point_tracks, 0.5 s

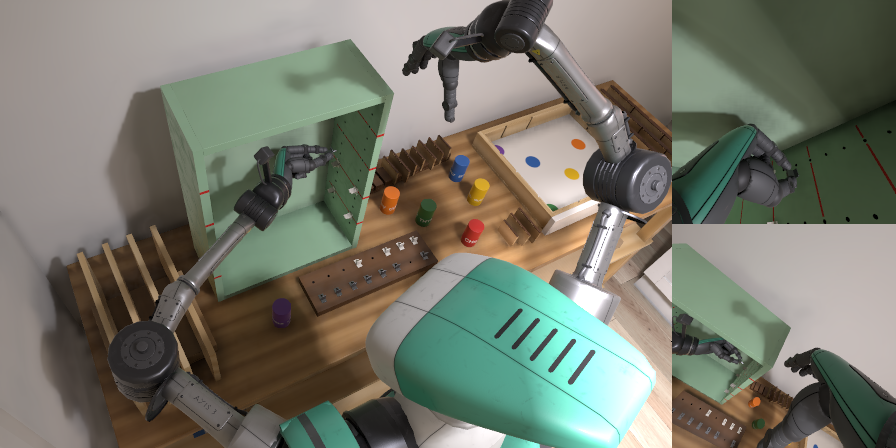R 150 -214 866, -10 57 81, -46 -75 47, 96, tips 15 -12 123, 21 106 124, 4 106 125, -13 107 122, -28 104 102. L -26 -147 1128, 87 -26 41, 48 57 -66, 2, tips 15 -33 124, 16 -57 126, 7 -44 68, -9 -41 61, -21 -40 55. Base. Camera 1126, 10 -57 -81
0: (448.6, 24.5, 0.769)
1: (448.7, 113.3, 0.839)
2: (409.3, 67.4, 0.894)
3: (0.015, -0.012, 0.123)
4: (0.021, 0.106, 0.124)
5: (0.004, 0.106, 0.125)
6: (-0.013, 0.107, 0.122)
7: (-0.028, 0.104, 0.102)
10: (269.5, 165.0, 1.079)
11: (325.1, 155.2, 1.121)
12: (320.1, 150.0, 1.136)
13: (0.015, -0.033, 0.124)
14: (0.016, -0.057, 0.126)
15: (0.007, -0.044, 0.068)
16: (-0.009, -0.041, 0.061)
17: (-0.021, -0.040, 0.055)
base: (0.000, 0.000, 0.000)

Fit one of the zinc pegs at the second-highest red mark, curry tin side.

0: (448.7, 24.5, 0.768)
1: (448.7, 113.4, 0.839)
2: (409.4, 67.4, 0.893)
10: (273.3, 146.8, 1.072)
11: (326.1, 141.8, 1.130)
12: (321.4, 135.9, 1.140)
13: (0.015, -0.037, 0.123)
14: (0.017, -0.052, 0.124)
16: (-0.010, -0.041, 0.061)
